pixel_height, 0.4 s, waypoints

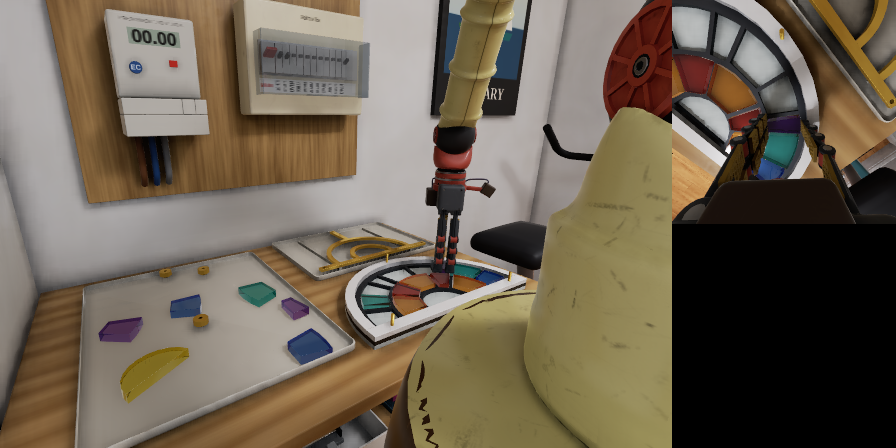R 247 317 755, 0 100 0, 15 0 99, 52. Base. Camera 361, 0 30 96, 100 0 0

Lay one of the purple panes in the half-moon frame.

R441258044500500500515
